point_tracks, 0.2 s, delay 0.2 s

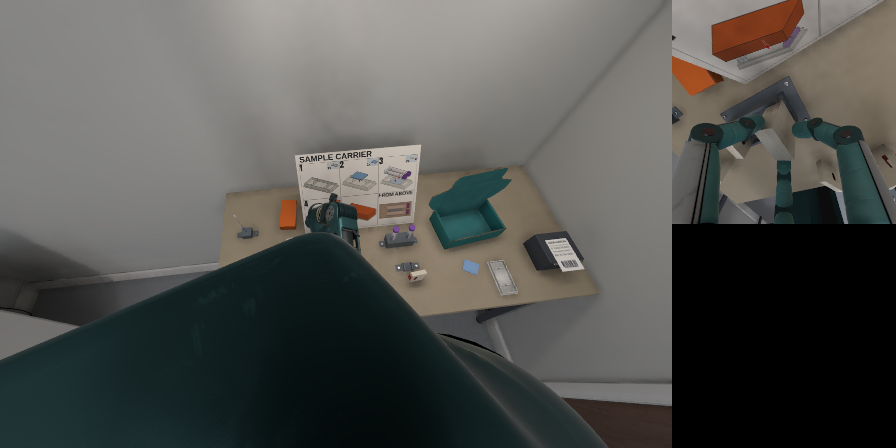R -55 47 906, -11 51 85, 61 71 -34, 44, tips 0 -35 152, 17 10 148, -32 18 152. Base. Head 64 60. Camera 1690, 0 -50 -87
0: (321.1, 218.2, 0.803)
1: (313.0, 230.0, 0.917)
2: (324.3, 243.9, 0.895)
3: (0.000, -0.035, 0.152)
4: (0.017, 0.010, 0.148)
5: (-0.032, 0.018, 0.152)
base: (0.000, 0.000, 0.000)
head: (1.118, 1.047)

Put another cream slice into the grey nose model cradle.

0: (321.3, 218.5, 0.805)
1: (312.8, 229.7, 0.920)
2: (325.2, 244.9, 0.895)
3: (0.000, -0.037, 0.152)
4: (0.020, 0.012, 0.148)
5: (-0.035, 0.020, 0.153)
